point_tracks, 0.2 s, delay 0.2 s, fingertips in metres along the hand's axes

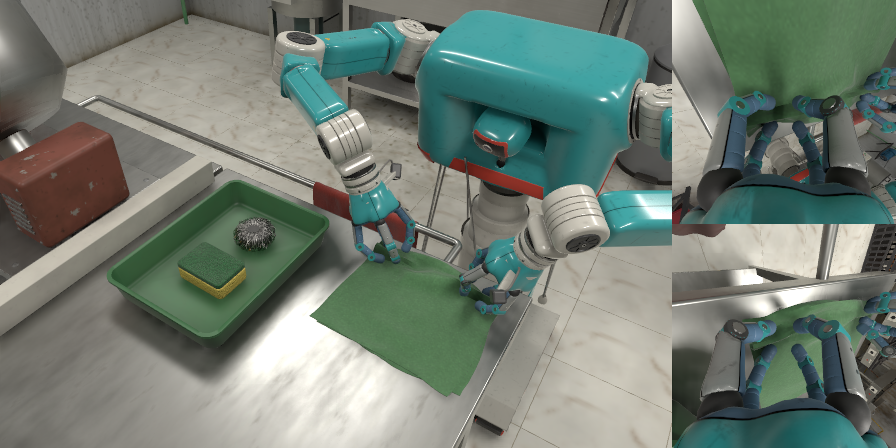R 94 46 945, 38 84 39, 12 37 -92, 29, tips 0 -21 123, 23 0 123, 0 22 123, -21 0 123. L 221 104 877, -38 52 77, -92 -10 -39, 28, tips 0 22 123, 22 0 123, 0 -20 123, -23 0 123. Camera 672, 0 -76 -65
0: (365.1, 188.7, 0.898)
1: (387.6, 244.3, 0.967)
2: (393.9, 256.4, 0.922)
3 thumb: (0.000, -0.021, 0.123)
4 index: (0.023, 0.000, 0.123)
5 middle: (0.000, 0.022, 0.123)
6 ring: (-0.021, 0.000, 0.123)
10: (526.1, 253.5, 0.785)
11: (464.2, 289.1, 0.867)
12: (489.1, 290.6, 0.886)
13 thumb: (0.000, 0.022, 0.123)
14 index: (0.022, 0.000, 0.123)
15 middle: (0.000, -0.020, 0.123)
16 ring: (-0.023, 0.000, 0.123)

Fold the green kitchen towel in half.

0: (363.1, 189.1, 0.901)
1: (386.7, 246.3, 0.963)
2: (391.0, 254.6, 0.932)
3 thumb: (0.000, -0.013, 0.123)
4 index: (0.014, 0.000, 0.124)
5 middle: (0.000, 0.013, 0.124)
6 ring: (-0.012, 0.000, 0.124)
10: (528.4, 256.9, 0.785)
11: (470.0, 292.3, 0.871)
12: (487.7, 293.3, 0.884)
13 thumb: (0.000, 0.014, 0.123)
14 index: (0.015, 0.000, 0.123)
15 middle: (0.000, -0.012, 0.124)
16 ring: (-0.016, 0.000, 0.123)
